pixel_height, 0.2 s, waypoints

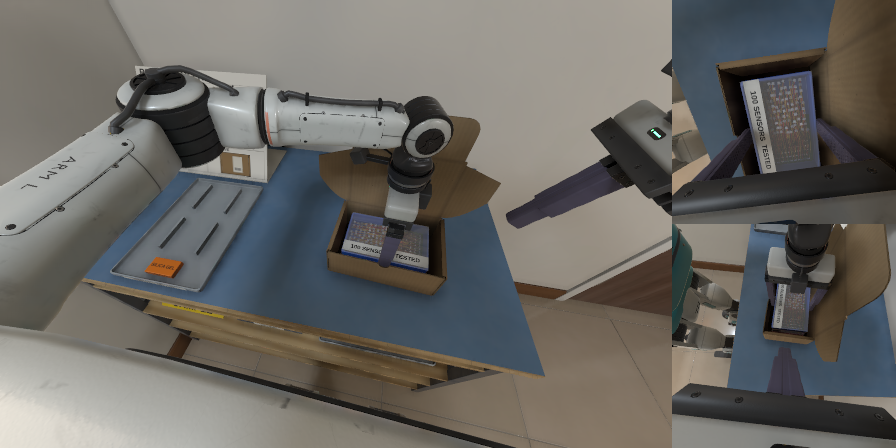R 288 264 234, -41 90 14, 28 -2 96, 0. L 117 405 300, 1 100 4, 26 -4 96, 117. Base. Head 12 50. Camera 477, 0 77 64, 100 0 0

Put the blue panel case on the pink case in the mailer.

R518217213 L386241056499500500492
